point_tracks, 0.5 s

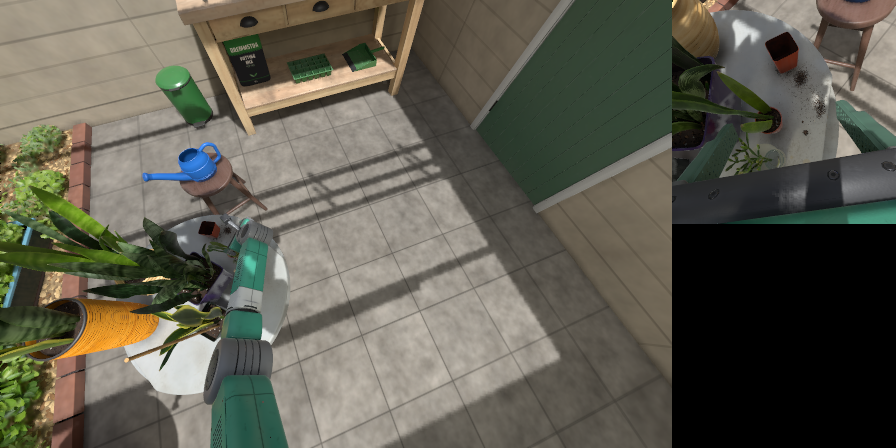R -377 47 838, -63 6 77, 34 -88 34, 110. Camera 1529, 0 -36 -93
0: (244.6, 234.9, 0.745)
1: (225.6, 251.4, 0.816)
2: (242.5, 220.3, 0.860)

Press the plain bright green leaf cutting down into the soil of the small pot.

0: (243.8, 235.5, 0.760)
1: (225.3, 251.7, 0.831)
2: (242.0, 221.0, 0.875)
